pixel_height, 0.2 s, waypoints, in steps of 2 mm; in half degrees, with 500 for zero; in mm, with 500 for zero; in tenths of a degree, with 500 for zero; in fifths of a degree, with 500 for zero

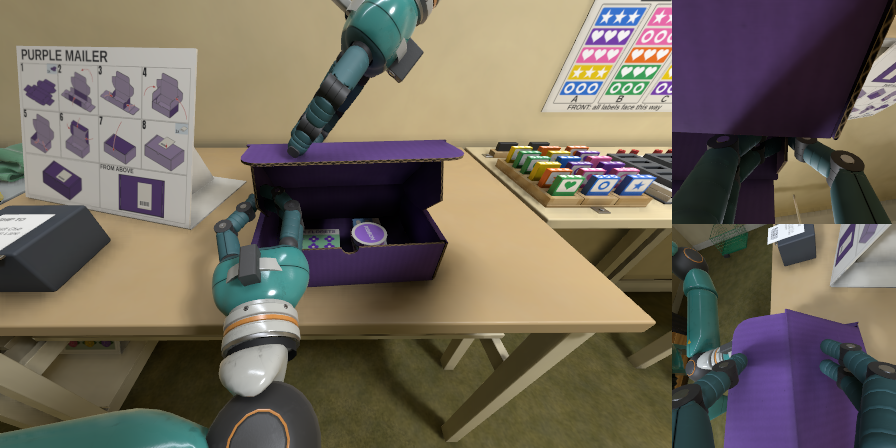R -33 89 266, -61 76 -23, -4 26 96, 74, tips 0 -46 145, 12 45 147, -12 45 147. L -94 168 260, -21 -16 96, -98 10 -19, 0, tips 0 8 145, 12 -7 146, -12 -8 146. Base. Head 0 38. Camera 1044, 0 61 79, 100 0 0

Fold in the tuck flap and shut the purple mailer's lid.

R304137478500500500501t500499500m500500500 L261201438500500500502t500502500i500497500m500497500 B500500500
